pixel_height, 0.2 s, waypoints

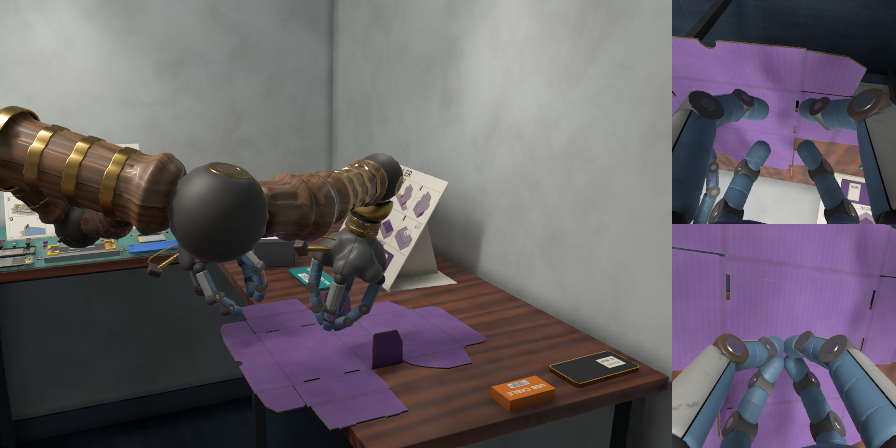R -4 454 1046, -28 96 10, 26 -3 97, 6, tips 0 -13 180, 13 0 179, 0 13 180, -13 0 179. L -181 452 1135, 48 87 5, -83 44 34, 50, tips 0 34 178, 34 0 179, 0 -35 179, -34 0 179. Base. Camera 538, 0 25 97, 100 -1 0

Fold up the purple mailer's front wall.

R324328061494507508498t500501500i499500499m500499499r501500499 L221309073510498493499t500500500i500500500m500500500r500500500 B500500500
